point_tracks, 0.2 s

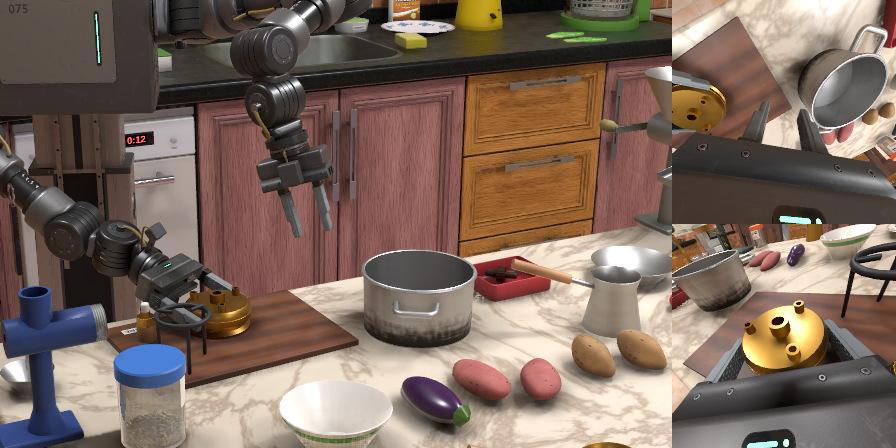R -191 137 1785, 82 46 -33, -49 29 -82, 105. L -39 3 1795, 27 94 20, 95 -22 -24, 39. Camera 759, 1 -94 -33
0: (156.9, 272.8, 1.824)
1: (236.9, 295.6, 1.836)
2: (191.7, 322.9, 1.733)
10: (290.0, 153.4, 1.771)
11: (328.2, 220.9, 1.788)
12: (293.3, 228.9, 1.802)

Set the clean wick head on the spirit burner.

0: (156.7, 272.8, 1.824)
1: (235.0, 296.7, 1.832)
2: (193.4, 322.0, 1.737)
10: (259.1, 162.6, 1.748)
11: (292.9, 233.5, 1.766)
12: (258.8, 237.5, 1.787)
